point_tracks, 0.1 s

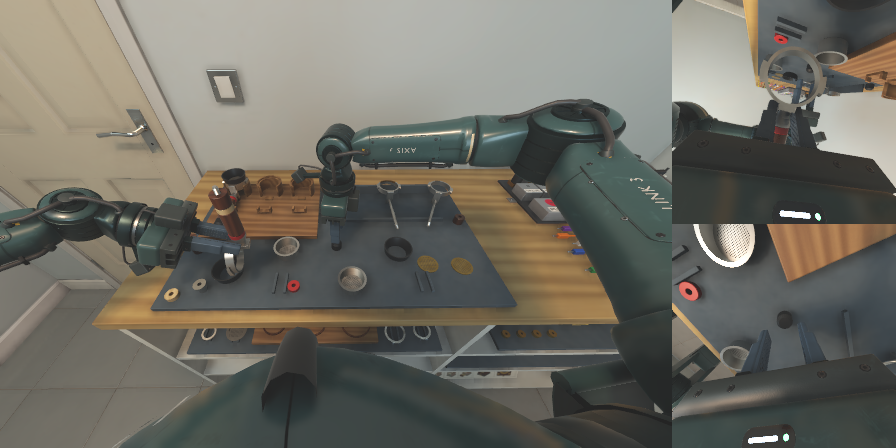R 2 16 531, 0 72 70, 15 -69 71, 39. L -183 32 404, 89 22 40, -14 -70 70, 20. Base. Camera 457, 0 -72 -70
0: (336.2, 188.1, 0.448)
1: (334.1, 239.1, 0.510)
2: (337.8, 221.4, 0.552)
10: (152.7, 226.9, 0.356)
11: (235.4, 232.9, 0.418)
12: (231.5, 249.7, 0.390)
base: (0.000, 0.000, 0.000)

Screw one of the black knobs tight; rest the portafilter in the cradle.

0: (335.7, 196.2, 0.464)
1: (333.7, 244.7, 0.527)
2: (337.4, 227.2, 0.568)
10: (152.5, 226.8, 0.356)
11: (234.3, 236.7, 0.411)
12: (232.4, 245.1, 0.397)
